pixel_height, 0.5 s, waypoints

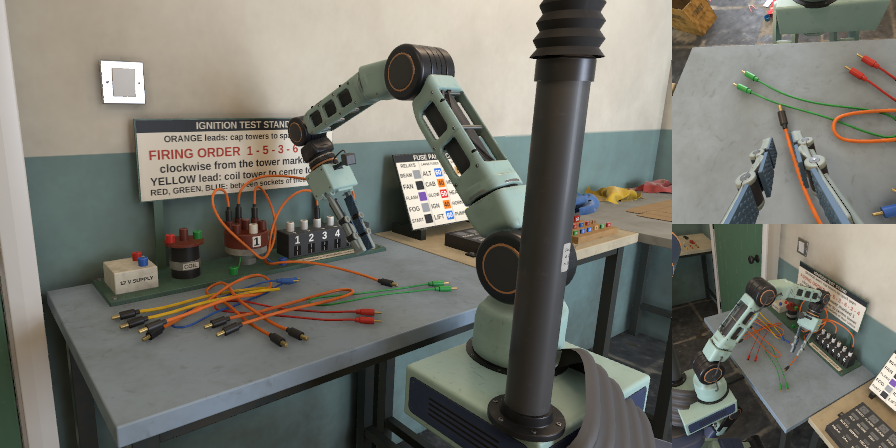R 61 302 1095, 44 84 -32, -58 0 -81, 24. Base. Camera 387, 0 23 97, 100 -2 0

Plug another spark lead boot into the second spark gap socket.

R378263045500499500500
